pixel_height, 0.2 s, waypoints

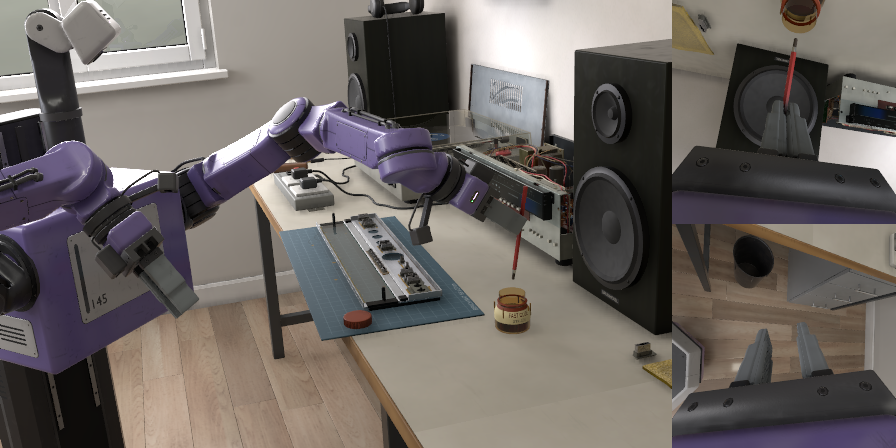R -230 388 942, 58 79 -20, 39 -49 -78, 32. L 234 378 1134, 76 60 24, -30 0 95, 5. Camera 551, -2 30 95, 100 8 0

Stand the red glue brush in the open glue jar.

R181301164500500500500 L512222172500500500495
